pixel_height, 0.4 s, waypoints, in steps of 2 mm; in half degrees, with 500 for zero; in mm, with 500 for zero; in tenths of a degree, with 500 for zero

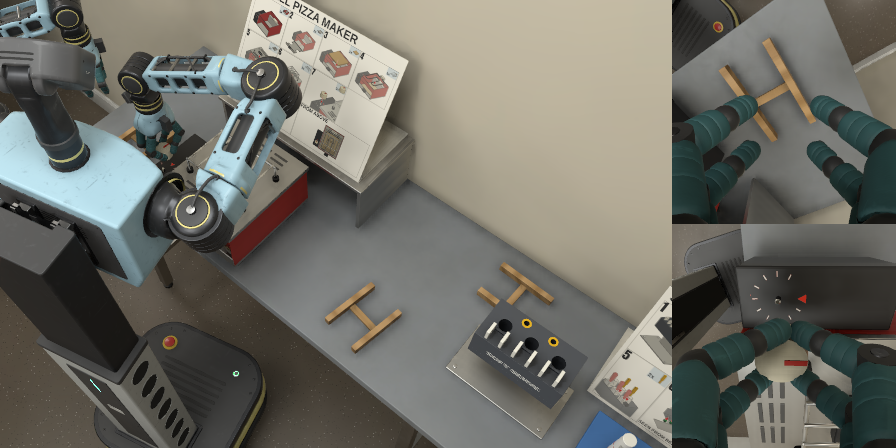R -386 1175 965, 1 100 -5, 64 3 77, 0, tips 22 -3 124, 19 11 129, -19 11 129, -19 -15 130. L -570 1157 1151, 0 100 0, -31 0 95, 34, tips 19 25 131, 19 -25 131, -19 -25 131, -19 25 131. Base. Camera 2237, 0 84 54, 100 -1 0

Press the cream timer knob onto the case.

R160160506501500501500t496517488i500459465m500460465r500545461 L095082540500500500501t500500500i500500500m500500500r500500501 B500500500
